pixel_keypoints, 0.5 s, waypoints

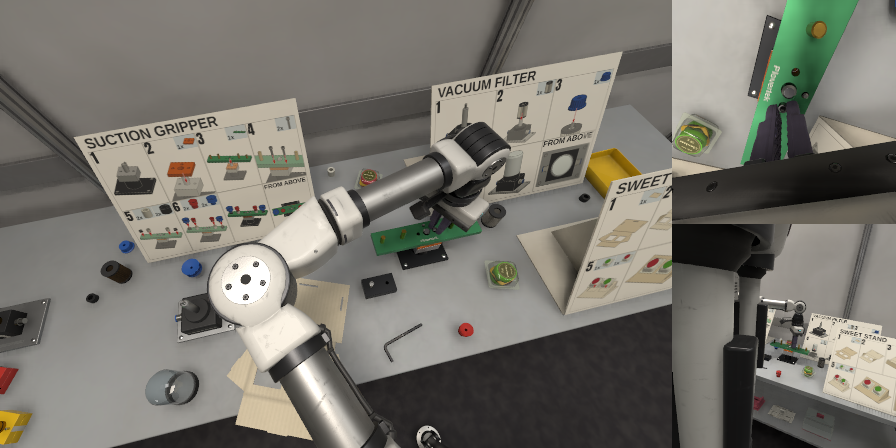R 214 4 631, 3 49 87, -70 -61 37, 8. Base. Camera 655, -4 -49 -87

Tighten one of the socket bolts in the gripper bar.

R619456495599510497602499494 B500500500
